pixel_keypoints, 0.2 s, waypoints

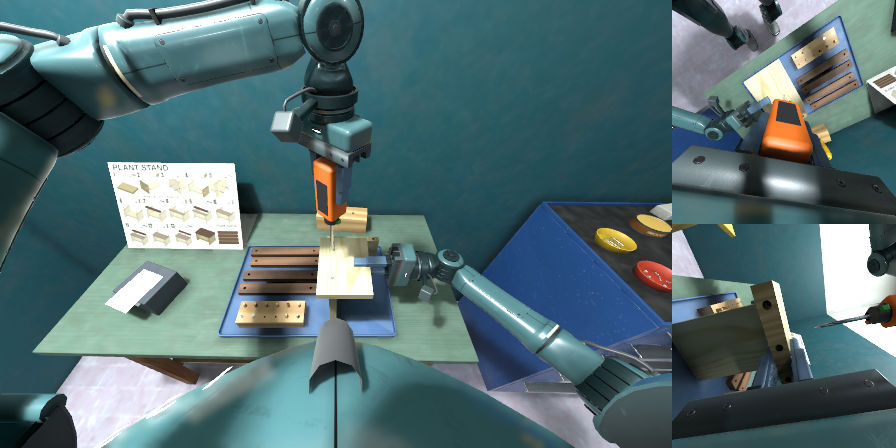R 54 99 531, -100 0 1, -1 -71 -71, 18. L -9 -57 378, -1 71 71, -71 -50 49, 42. Base. Head 0 45. Camera 644, 0 -71 -71

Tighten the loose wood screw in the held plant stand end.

R572562503521566496522559519 L493323568485423546504440563 B500500500
